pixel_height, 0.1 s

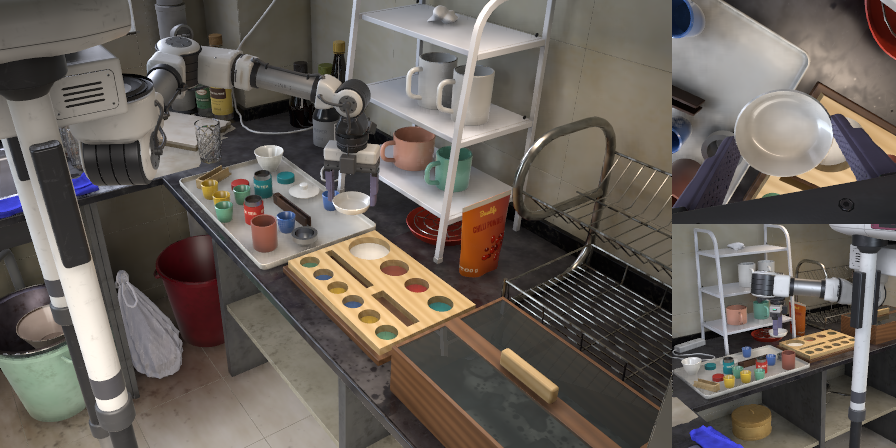R 29 675 1246, 1 100 0, 97 -1 -26, 82. Base. Camera 784, 0 51 86, 100 1 0

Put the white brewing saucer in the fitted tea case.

R361207106500500500490 B500500500
